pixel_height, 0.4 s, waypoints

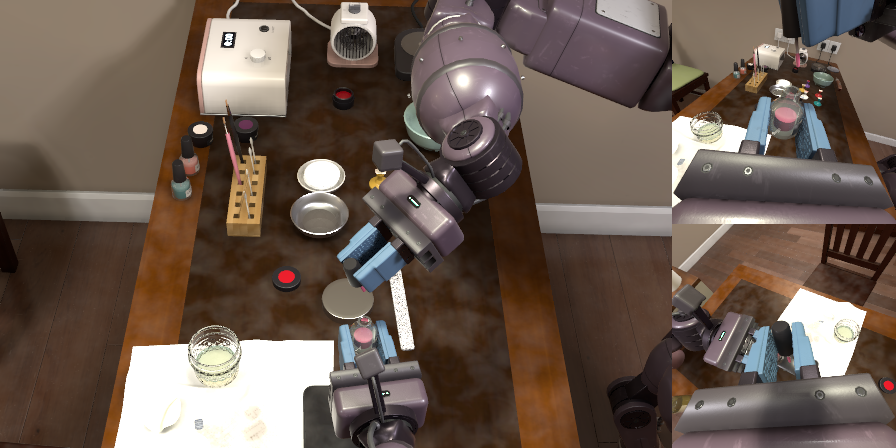R 42 743 623, -73 46 -51, -58 -1 82, 20. L 48 830 590, -18 0 98, 98 2 18, 30. Camera 1047, 2 73 68, 100 -2 0

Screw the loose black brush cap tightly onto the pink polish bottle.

R374280314476476527480 L362340217500500500470
